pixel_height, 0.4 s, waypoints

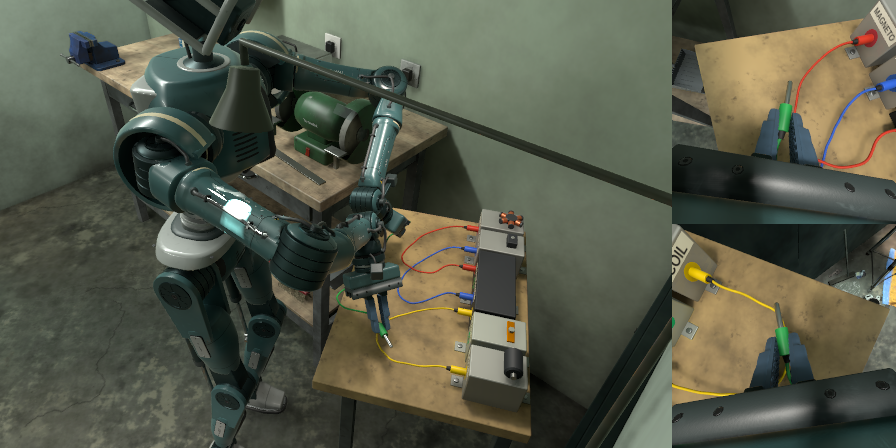R 114 827 699, 21 83 -52, -93 0 -37, 13. L 180 825 1018, 46 75 48, 72 0 -69, 13. Base. Camera 897, 2 62 78, 100 -3 0

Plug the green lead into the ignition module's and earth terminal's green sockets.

R413320071500448500487 L419246071500552500487 B500500500
